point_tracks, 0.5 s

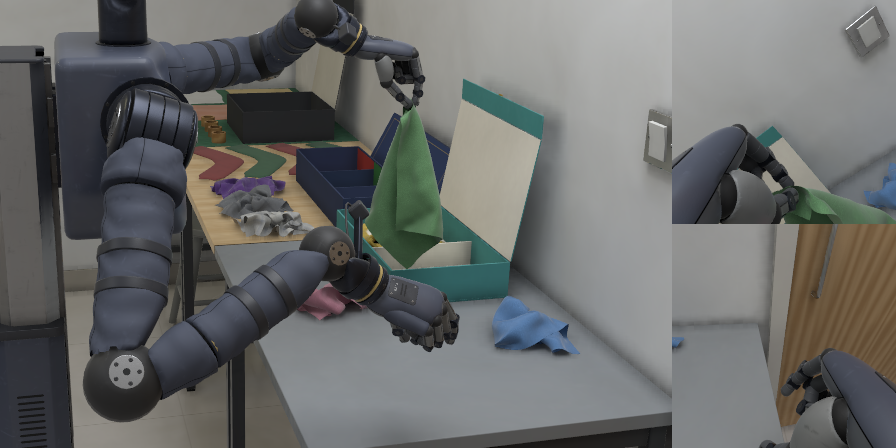R 130 160 1474, 20 67 72, 96 2 -28, 32, tips 15 14 125, 15 79 125, 6 43 75, -10 40 67, -22 39 59. L 129 -215 1794, 32 87 37, -91 39 -13, 0, tips 16 -42 123, 16 -54 124, 7 -45 63, -10 -43 56, -22 -42 51. Base. Camera 1556, 2 -95 -31
0: (413.7, 282.1, 1.388)
1: (408.1, 334.0, 1.481)
2: (443.7, 335.7, 1.467)
3: (0.015, 0.014, 0.125)
4: (0.015, 0.079, 0.125)
5: (0.006, 0.043, 0.075)
6: (-0.010, 0.040, 0.067)
7: (-0.022, 0.039, 0.059)
10: (388.1, 34.7, 1.749)
11: (404.0, 101.6, 1.792)
12: (414.4, 97.3, 1.795)
13: (0.016, -0.042, 0.123)
14: (0.016, -0.054, 0.124)
15: (0.007, -0.045, 0.063)
16: (-0.010, -0.043, 0.056)
17: (-0.022, -0.042, 0.051)
base: (0.000, 0.000, 0.000)

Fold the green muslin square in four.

0: (389.6, 276.2, 1.435)
1: (397.6, 317.0, 1.537)
2: (428.8, 324.6, 1.510)
7: (-0.021, 0.039, 0.060)
10: (399.3, 39.7, 1.732)
11: (411.4, 107.6, 1.778)
12: (421.6, 103.3, 1.783)
13: (0.017, -0.053, 0.118)
14: (0.019, -0.042, 0.119)
15: (0.007, -0.044, 0.064)
